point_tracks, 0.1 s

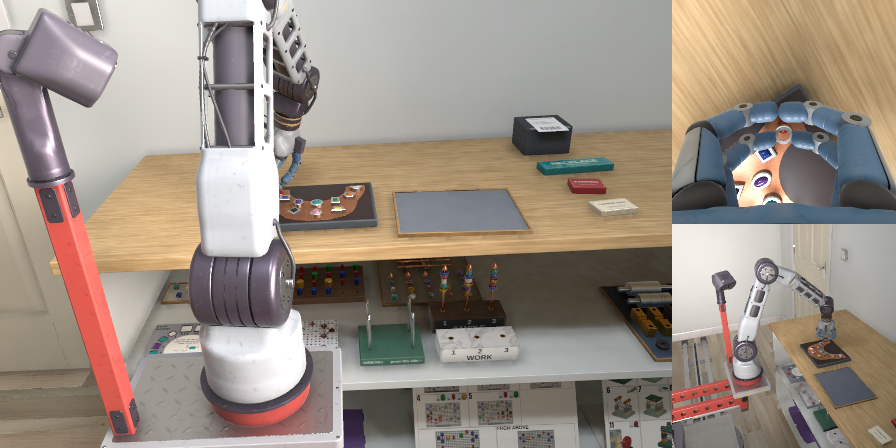R -142 -94 1255, -24 78 58, 50 -41 76, 0, tips 18 -12 127, 18 3 125, -18 15 131, -18 -17 131. Base. Camera 518, -5 -89 -45
0: (282.2, 135.3, 1.186)
1: (269.9, 183.1, 1.247)
2: (275.0, 179.9, 1.263)
3: (0.018, -0.012, 0.127)
4: (0.018, 0.003, 0.125)
5: (-0.018, 0.015, 0.131)
6: (-0.018, -0.017, 0.131)
base: (0.000, 0.000, 0.000)

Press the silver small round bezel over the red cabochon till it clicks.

0: (281.8, 137.2, 1.188)
1: (269.2, 184.7, 1.249)
2: (274.4, 181.5, 1.265)
5: (-0.018, 0.001, 0.123)
6: (-0.018, -0.003, 0.124)
